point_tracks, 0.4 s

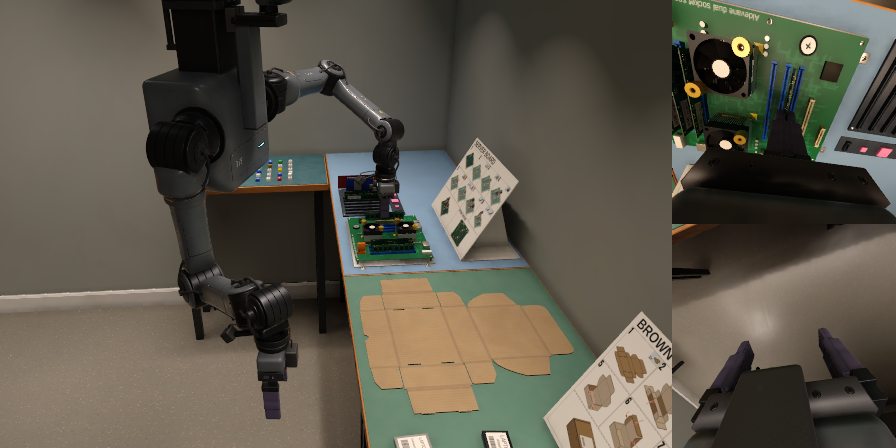R -118 336 1119, 1 90 44, -4 44 -90, 94. L 164 -36 1905, 1 89 45, -7 -45 89, 2. Base. Camera 897, -1 -90 -45
0: (271.9, 343.8, 1.066)
1: (279.4, 372.8, 1.170)
2: (271.7, 413.7, 1.068)
10: (384.3, 179.5, 1.851)
11: (382.9, 211.0, 1.915)
12: (383.8, 213.8, 1.896)
base: (0.000, 0.000, 0.000)

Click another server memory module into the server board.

0: (271.8, 343.9, 1.066)
1: (279.4, 372.8, 1.170)
2: (271.6, 413.7, 1.068)
10: (386.6, 187.0, 1.837)
11: (385.2, 218.7, 1.900)
12: (386.1, 221.3, 1.882)
